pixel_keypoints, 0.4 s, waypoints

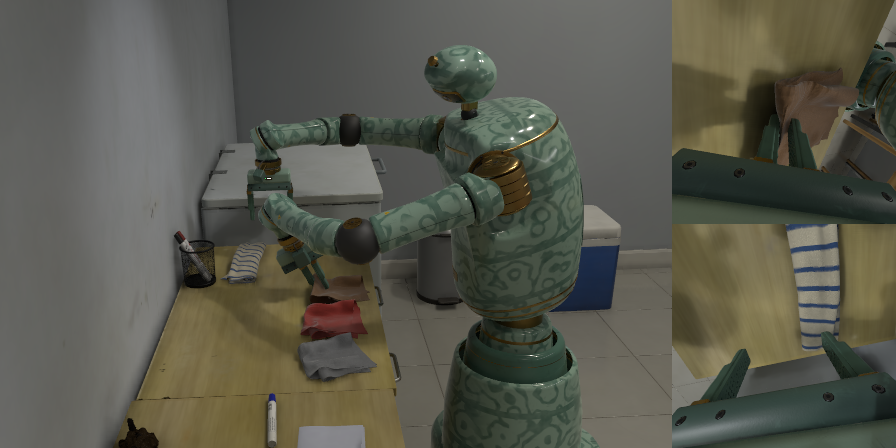R -173 -25 1953, 3 94 34, -100 4 -2, 90. L -36 147 1745, 47 83 31, 88 -45 -13, 12. Base. Camera 1482, -3 -94 -33

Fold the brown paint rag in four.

R432420500 L463525498489586500473593499 B500500500
